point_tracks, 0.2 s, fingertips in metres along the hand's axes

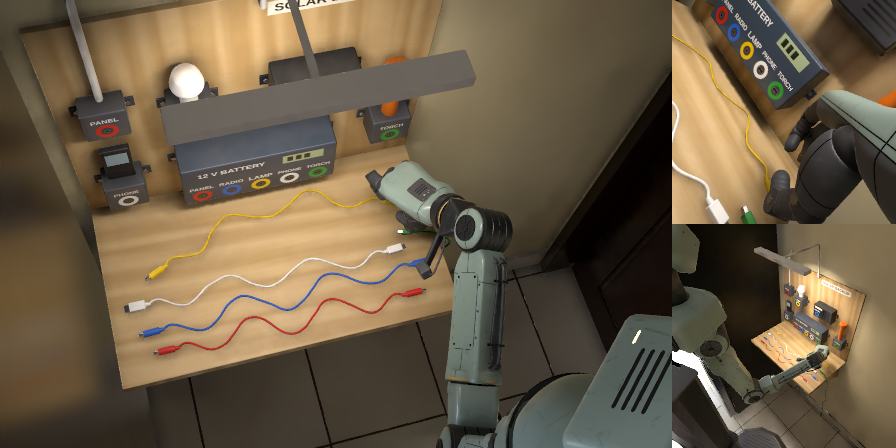R 99 -33 1598, -14 16 98, -65 -76 3, 15, tips 22 32 128, 23 81 131, 8 52 90, -13 49 80. Base. Camera 2405, 7 -43 -90
0: (405.0, 191.5, 1.480)
1: (397.2, 212.2, 1.597)
2: (384.1, 197.2, 1.598)
3 thumb: (0.022, 0.032, 0.128)
4 index: (0.023, 0.081, 0.131)
5 middle: (0.008, 0.052, 0.090)
6 ring: (-0.013, 0.049, 0.080)
base: (0.000, 0.000, 0.000)

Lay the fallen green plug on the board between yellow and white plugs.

0: (419.6, 189.3, 1.488)
1: (406.9, 216.9, 1.600)
2: (396.6, 200.1, 1.604)
4 index: (0.023, 0.080, 0.131)
